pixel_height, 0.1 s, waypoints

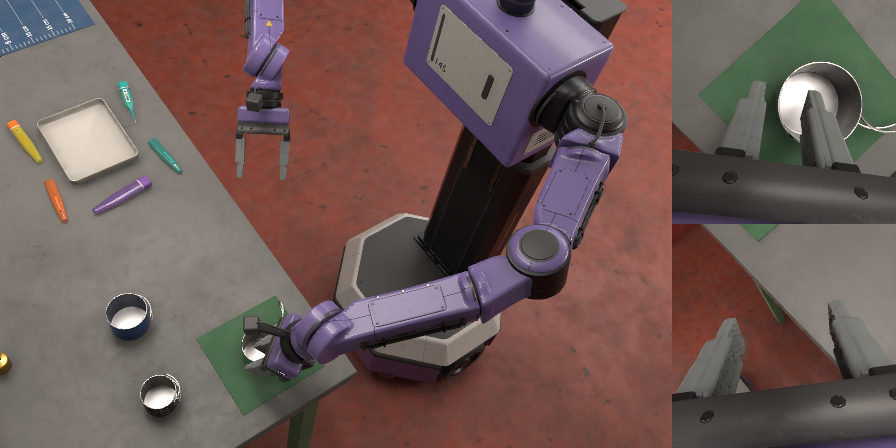R -40 1082 839, 1 69 -72, -100 0 -1, 70. L -23 1151 489, -48 87 15, 30 0 96, 32. Camera 1214, 8 83 56, 100 -9 0

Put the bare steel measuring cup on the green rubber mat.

R261171131500499500500 L276348113500500500500
